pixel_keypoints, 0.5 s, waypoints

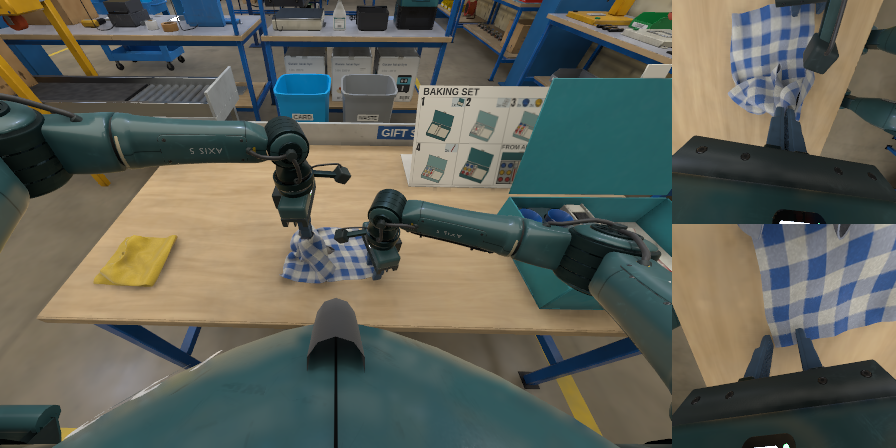R 94 110 620, -1 65 76, -24 -74 63, 33. L -64 13 539, 6 66 75, -8 75 -66, 2. Base. Head 0 49. Camera 552, 0 -66 -75

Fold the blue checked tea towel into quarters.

R543519513538573515533552505 L460443501469511505471503497 B500500500 E501500
